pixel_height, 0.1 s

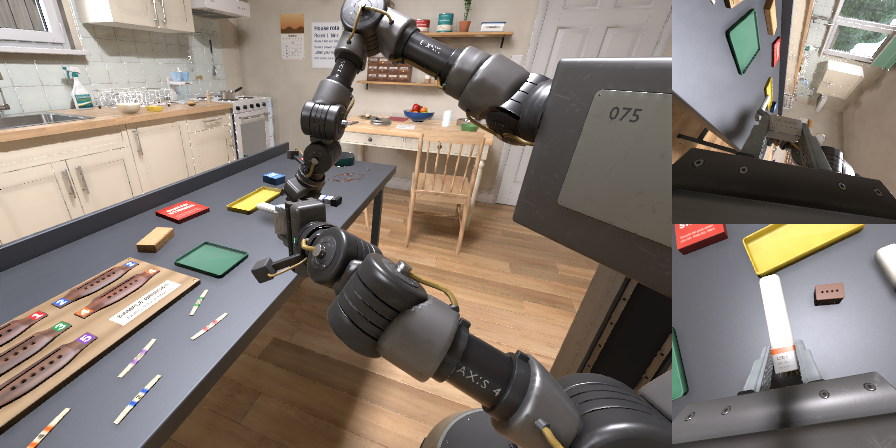R -118 360 796, -44 85 29, 56 1 83, 31. L -87 251 511, -50 16 85, -5 -99 15, 39. Camera 401, 1 44 90, 100 -2 0

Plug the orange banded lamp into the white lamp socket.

R286206064491500502470 L280221152507494488461
